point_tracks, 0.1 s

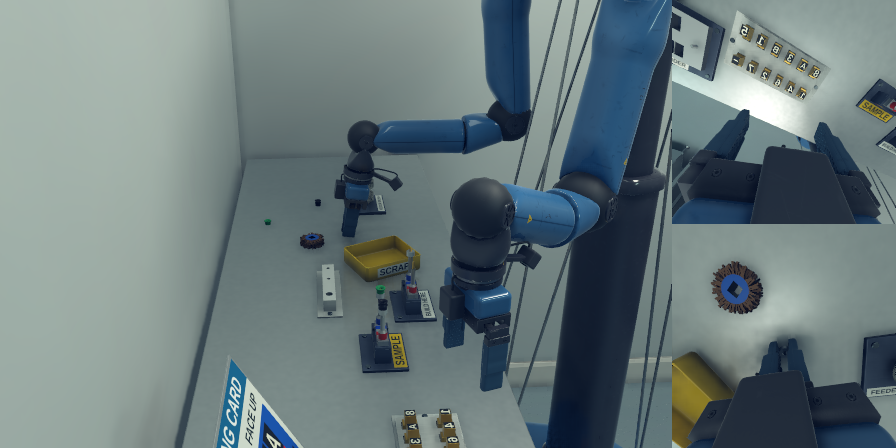R 29 12 1690, -15 90 41, -7 -42 90, 13. L 185 183 995, 2 91 42, -33 -39 86, 94. Base. Camera 735, -2 -91 -42
0: (355.9, 180.3, 1.641)
1: (348.2, 231.5, 1.675)
2: (346.9, 225.3, 1.705)
10: (476.2, 280.1, 0.945)
11: (451.3, 335.5, 1.044)
12: (492.4, 381.6, 0.946)
base: (0.000, 0.000, 0.000)

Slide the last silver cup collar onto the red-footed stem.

0: (356.4, 176.9, 1.636)
1: (348.4, 227.2, 1.675)
2: (347.6, 223.5, 1.694)
10: (476.2, 280.2, 0.945)
11: (451.3, 335.6, 1.044)
12: (492.4, 381.7, 0.946)
